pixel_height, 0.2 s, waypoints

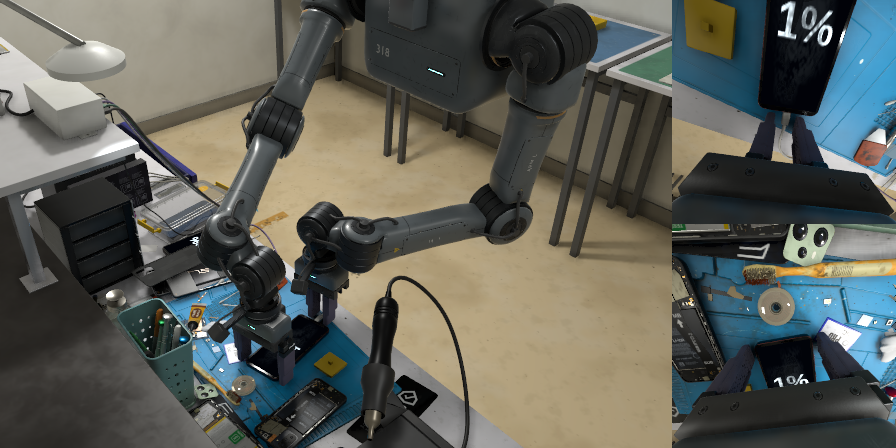R -120 893 853, 0 100 -1, -80 0 59, 88. L -21 892 988, 0 100 1, -81 0 59, 26. Base. Camera 910, 0 57 82, 100 -1 0

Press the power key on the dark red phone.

R264363017 L324303034499500500534 B500500500
